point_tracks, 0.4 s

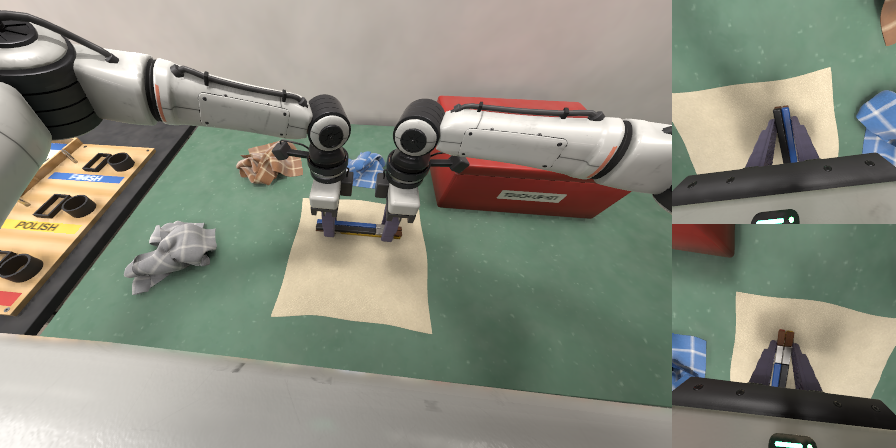R 119 14 546, 0 58 81, -11 81 -58, 28. L -13 3 555, 0 58 81, 12 -81 58, 28. Base. Head 6 54. Camera 1269, 0 -58 -81
0: (397.3, 193.6, 0.448)
1: (386.0, 220.7, 0.560)
2: (386.3, 237.8, 0.532)
10: (328.0, 188.8, 0.457)
11: (330.7, 216.4, 0.569)
12: (327.9, 233.0, 0.541)
base: (0.000, 0.000, 0.000)
head: (0.101, 0.949)

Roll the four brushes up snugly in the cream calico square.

0: (397.0, 194.3, 0.447)
1: (385.8, 219.6, 0.561)
2: (385.9, 239.7, 0.529)
10: (328.1, 188.8, 0.457)
11: (331.0, 215.1, 0.571)
12: (327.7, 234.5, 0.539)
